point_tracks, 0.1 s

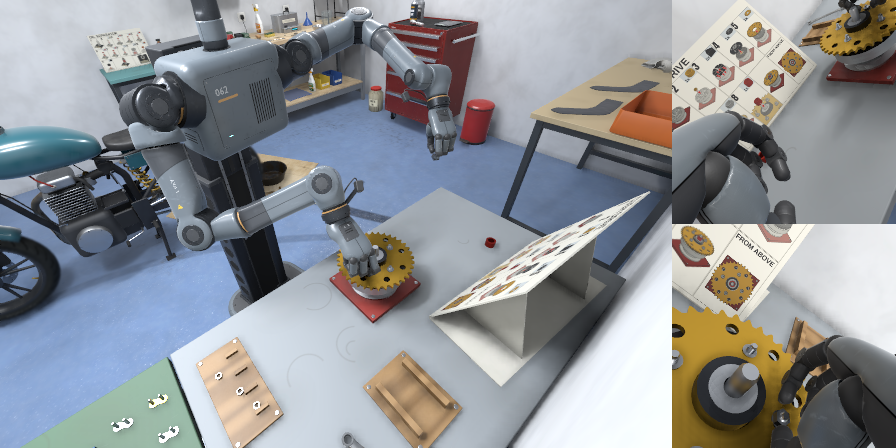R 55 106 737, 6 75 66, 52 54 -66, 9, tips 18 28 107, 26 64 109, 6 43 75, -13 40 67. L 300 -208 953, 5 75 66, -18 -64 75, 8, tips 17 -29 108, 25 -63 109, 6 -44 75, -13 -40 67. Base. Camera 668, -6 -75 -66
0: (357.5, 230.6, 0.659)
1: (354.6, 264.1, 0.747)
2: (361.6, 271.9, 0.728)
3: (0.018, 0.028, 0.107)
4: (0.026, 0.064, 0.109)
5: (0.006, 0.043, 0.075)
6: (-0.013, 0.040, 0.067)
10: (439.8, 116.6, 0.874)
11: (431.3, 152.8, 0.964)
12: (435.0, 157.1, 0.943)
13: (0.017, -0.029, 0.108)
14: (0.025, -0.063, 0.109)
15: (0.006, -0.044, 0.075)
16: (-0.013, -0.040, 0.067)
base: (0.000, 0.000, 0.000)

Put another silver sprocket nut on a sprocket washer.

0: (357.4, 223.6, 0.646)
1: (354.7, 258.7, 0.734)
2: (361.5, 266.2, 0.715)
3: (0.017, 0.029, 0.107)
4: (0.026, 0.063, 0.109)
5: (0.006, 0.043, 0.074)
10: (439.9, 116.7, 0.875)
11: (431.4, 152.8, 0.964)
12: (435.1, 157.1, 0.943)
14: (0.025, -0.064, 0.109)
15: (0.006, -0.044, 0.074)
16: (-0.013, -0.040, 0.066)
base: (0.000, 0.000, -0.001)
